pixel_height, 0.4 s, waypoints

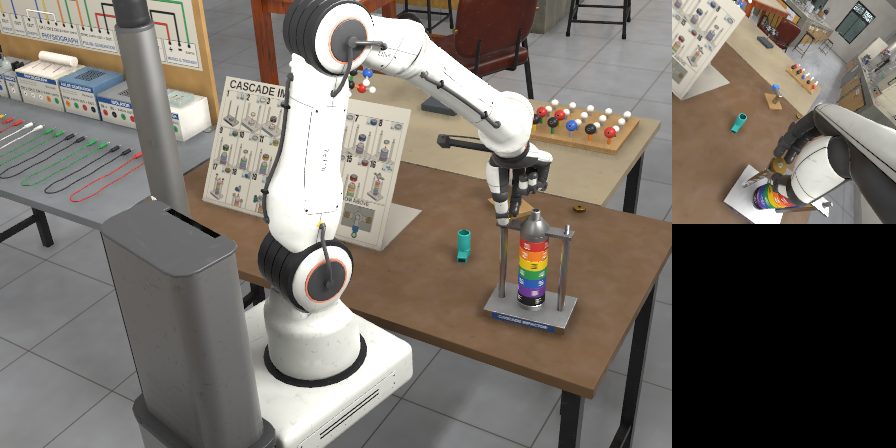R 275 852 1409, 0 100 0, 37 0 93, 25, tips 20 43 176, 34 90 178, 9 90 178, -14 57 83, -31 58 75. Base. Camera 1083, -4 52 85, 100 7 0

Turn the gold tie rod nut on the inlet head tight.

R505211231500428500504t500498500i500501500m500502500r500501505l500500502 B500500500
